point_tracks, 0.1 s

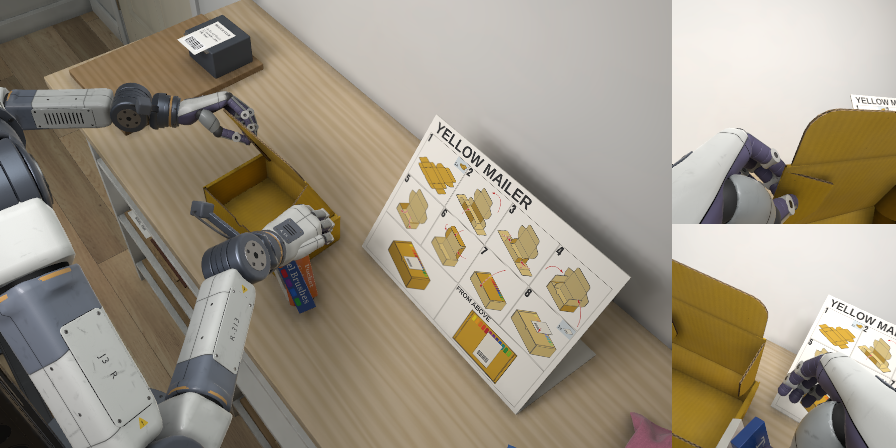R -69 24 1133, 1 26 96, 71 -68 17, 53, tips 15 14 124, 21 82 126, 4 82 125, -13 85 122, -27 80 109. L -167 -166 1297, 73 66 19, -66 75 -4, 0, tips 15 -41 123, 22 -55 125, 4 -55 125, -12 -53 120, -27 -52 110. Base. Camera 1907, 0 -64 -77
0: (288.0, 218.0, 1.018)
1: (277.8, 252.5, 1.127)
2: (309.6, 222.6, 1.140)
3: (0.015, 0.014, 0.124)
4: (0.021, 0.082, 0.126)
5: (0.004, 0.082, 0.125)
6: (-0.013, 0.085, 0.122)
7: (-0.027, 0.080, 0.109)
10: (198.7, 92.1, 1.274)
11: (243.6, 139.7, 1.297)
12: (250.6, 131.9, 1.297)
13: (0.015, -0.041, 0.123)
14: (0.022, -0.055, 0.125)
15: (0.004, -0.055, 0.125)
16: (-0.012, -0.053, 0.120)
17: (-0.027, -0.052, 0.110)
base: (0.000, 0.000, 0.000)

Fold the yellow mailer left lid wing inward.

0: (283.8, 208.8, 0.998)
1: (279.3, 233.5, 1.117)
2: (310.9, 200.1, 1.118)
3: (0.015, 0.011, 0.124)
4: (0.021, 0.081, 0.125)
6: (-0.013, 0.083, 0.122)
7: (-0.027, 0.085, 0.109)
10: (191.2, 105.6, 1.281)
11: (238.6, 150.1, 1.305)
12: (245.1, 141.9, 1.304)
13: (0.016, -0.073, 0.105)
14: (0.019, -0.035, 0.114)
15: (0.005, -0.042, 0.119)
16: (-0.012, -0.050, 0.119)
17: (-0.027, -0.053, 0.110)
